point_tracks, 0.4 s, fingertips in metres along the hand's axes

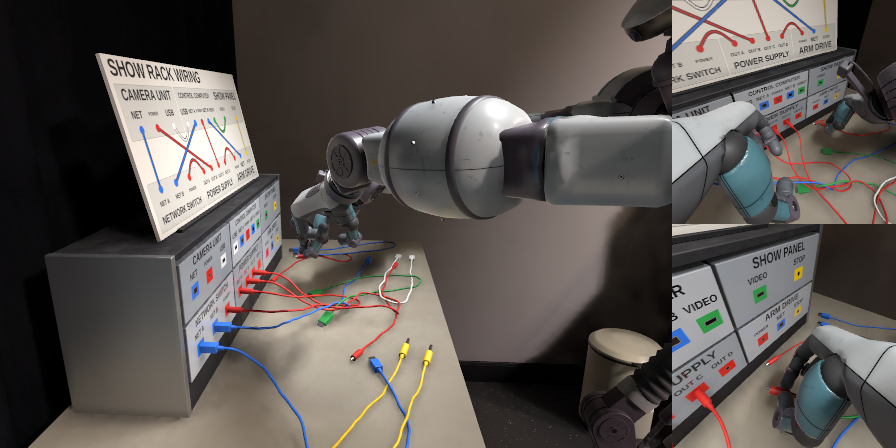R -76 84 1144, -40 92 -5, -31 -9 95, 0, tips 25 43 133, 28 68 136, 9 56 79. L -11 37 888, 21 74 64, 91 11 -41, 21, tips 24 -30 133, 25 -87 135, 9 -55 93. Base. Camera 1275, -1 -96 -26
0: (323.5, 212.5, 1.149)
1: (305.3, 257.5, 1.134)
2: (303.2, 256.2, 1.153)
3 thumb: (0.025, 0.043, 0.133)
4 index: (0.028, 0.068, 0.136)
5 middle: (0.009, 0.056, 0.079)
10: (314.5, 193.6, 0.811)
11: (338.9, 243.4, 0.879)
12: (319.6, 240.8, 0.896)
13 thumb: (0.024, -0.030, 0.133)
14 index: (0.025, -0.087, 0.135)
15 middle: (0.009, -0.055, 0.093)
base: (0.000, 0.000, 0.000)

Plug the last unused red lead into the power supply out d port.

0: (305.7, 219.6, 1.116)
1: (282.6, 263.7, 1.115)
2: (284.0, 262.6, 1.135)
3 thumb: (0.025, 0.053, 0.129)
4 index: (0.029, 0.059, 0.130)
5 middle: (0.009, 0.055, 0.079)
10: (314.6, 193.5, 0.811)
11: (338.9, 243.3, 0.879)
12: (319.6, 240.7, 0.896)
13 thumb: (0.024, -0.029, 0.133)
15 middle: (0.009, -0.054, 0.093)
